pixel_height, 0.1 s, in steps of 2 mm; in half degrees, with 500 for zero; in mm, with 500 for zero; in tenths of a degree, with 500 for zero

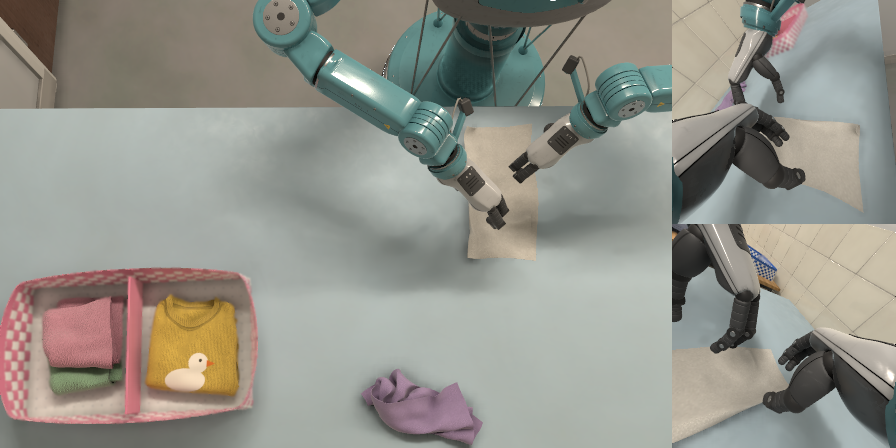R 259 1177 322, 22 98 -1, 64 -15 -75, 48, tips 15 15 124, 21 78 125, 4 78 125. L 349 1178 413, -6 98 17, 68 -9 73, 49, tips 15 -15 124, 21 -79 126, 4 -79 126. Base. Camera 2042, 0 97 23, 100 0 0

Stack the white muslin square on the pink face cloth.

R481197431504515500499t500500500i500500500m500500500 L531160431499486503499t500500500i500500500m500500500
